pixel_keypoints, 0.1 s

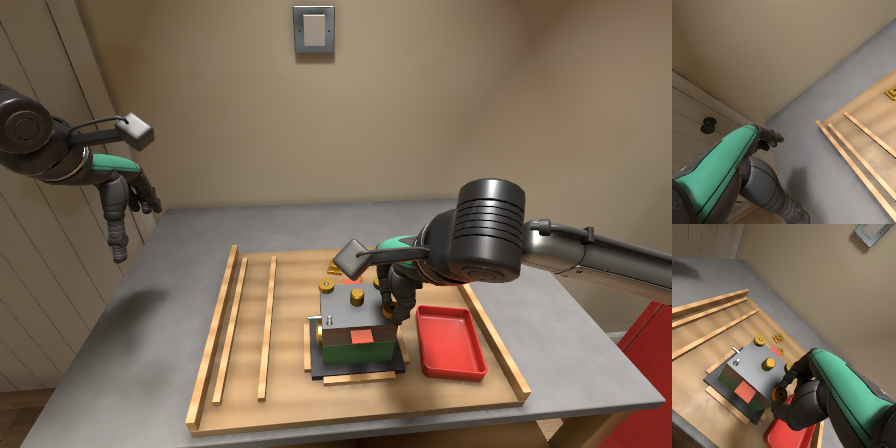R 75 110 445, -1 82 57, -23 -55 80, 9, tips 14 29 124, 15 62 125, 7 44 67, -10 40 59, -21 40 53. L -286 5 476, -1 82 57, 8 57 -82, 96, tips 15 12 123, 21 -106 124, 4 -106 125, -13 -107 122, -28 -104 102. Base. Camera 484, 1 -82 -57

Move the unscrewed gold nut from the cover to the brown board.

R565513500557629508551613492t502512497i502488496m500500497r500501498l500501498 L270386500 B500500500
